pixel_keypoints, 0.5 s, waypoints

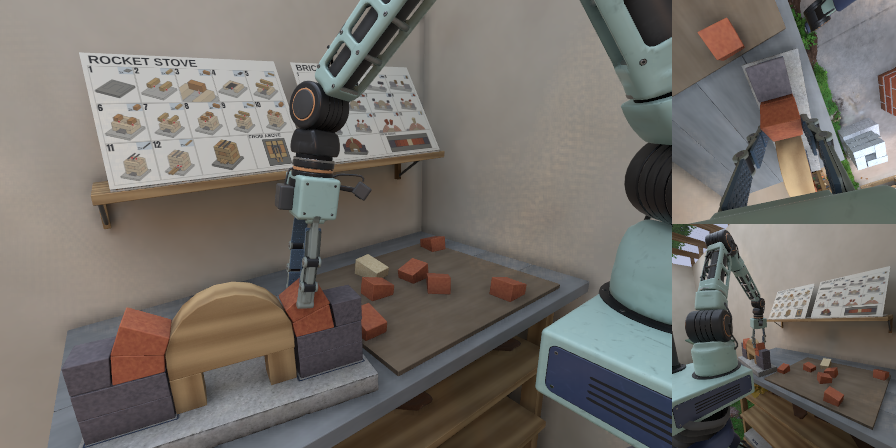R -59 102 578, -12 97 21, 36 24 -90, 55. Base. Camera 1222, -5 -96 -27

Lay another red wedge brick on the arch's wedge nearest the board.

R471488500456578511471612488 B500500500
